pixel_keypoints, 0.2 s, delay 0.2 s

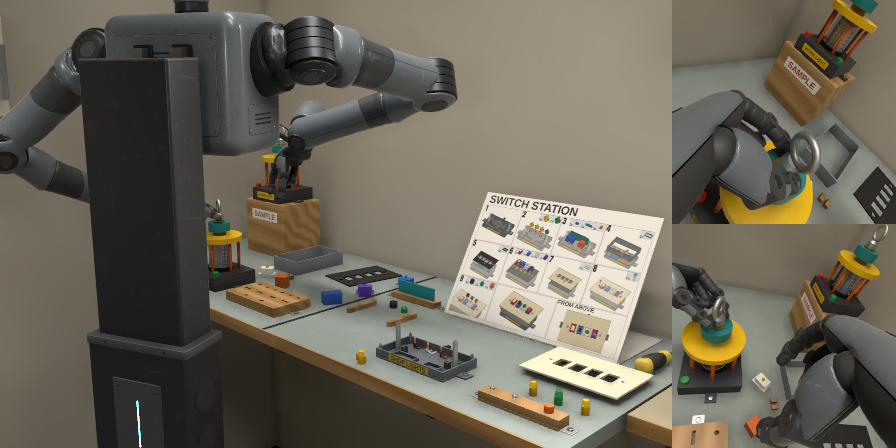R -144 -79 1885, -24 96 15, -22 -20 95, 39, tips 17 9 123, 27 84 125, 6 44 75, -13 40 67. L -310 -20 1977, 87 47 15, 16 2 -99, 6, tips 16 -31 123, 25 -63 124, 6 -45 63, -14 -42 56. Base. Camera 581, -1 -98 -21

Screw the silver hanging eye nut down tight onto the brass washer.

R453380500443454502440448498t500500500i500499500m500500501r500500500 L339454504381486502381486499t504481494i499517493m500500500r500500500
